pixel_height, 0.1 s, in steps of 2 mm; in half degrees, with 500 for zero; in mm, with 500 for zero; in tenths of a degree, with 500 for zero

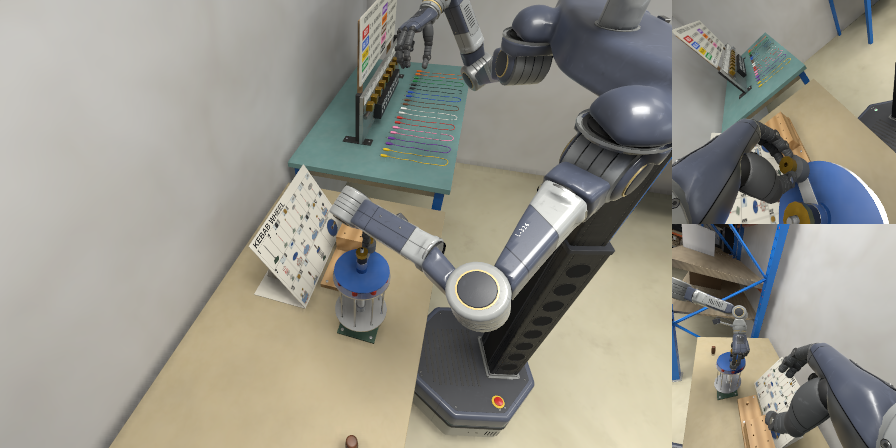R 201 381 992, -3 91 -42, -83 -26 -50, 56, tips 15 11 124, 24 82 125, 7 82 126, -10 40 66, -21 39 60. L 61 700 644, 0 100 -1, -31 -1 -95, 16, tips 16 -32 123, 23 -64 125, 6 -63 125, -10 -42 57, -22 -42 51. Base. Camera 1753, -3 71 71, 100 4 0

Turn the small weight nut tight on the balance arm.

R414062686500500500500t500500500i500500500m500500500r500500499l500500500 L368237526500556499485t500479492i498513496m499511495r500500500l500500500
